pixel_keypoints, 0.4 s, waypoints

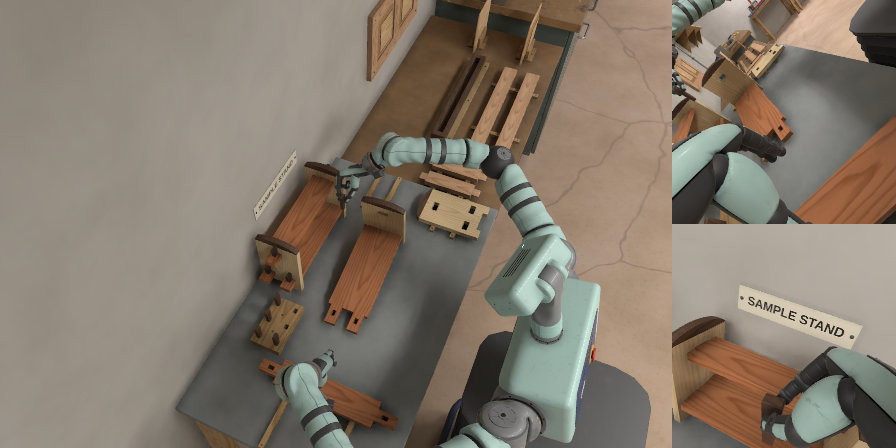R 18 -74 1696, -23 88 42, -90 -36 26, 1, tips 13 28 104, 14 46 106, 6 37 54. L -27 375 1482, 2 60 80, -42 73 -54, 81, tips 13 10 103, 18 -85 105, 3 -90 105. Base. Camera 2363, -3 -60 -80

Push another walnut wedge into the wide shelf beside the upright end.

R533380537524438536520436535t501508498i501492497m500500500 L486697500t500500500i500497498m500500500 B500500500
